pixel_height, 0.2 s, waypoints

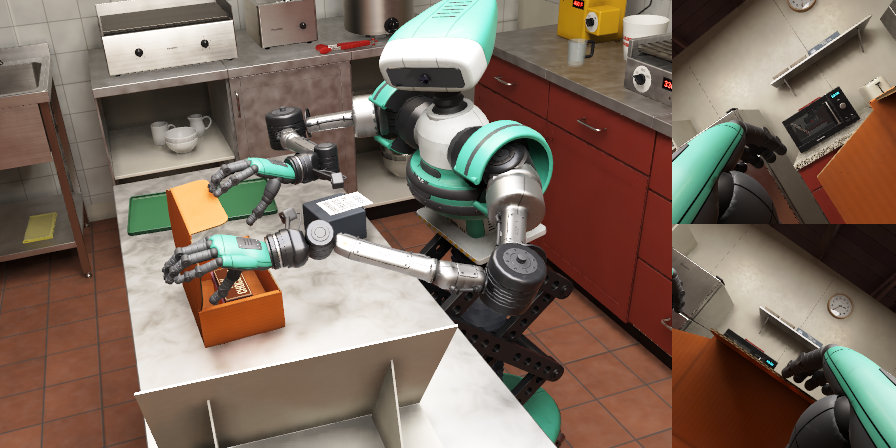R -237 626 1285, -70 59 -41, -52 -81 -29, 88, tips 15 -4 124, 21 98 126, 4 101 125, -13 99 122, -27 96 107. L -276 637 1020, -74 66 -15, 62 75 23, 83, tips 15 2 124, 21 -96 126, 4 -96 126, -12 -97 122, -27 -94 107. Base. Camera 842, -3 47 88, 100 6 0

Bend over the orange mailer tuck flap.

R233193216499505494498t500501500i500502500m500495500r500497500l499501499 L192284203500500500501t500501500i500500500m500500500r500500500l499497498 B500500500
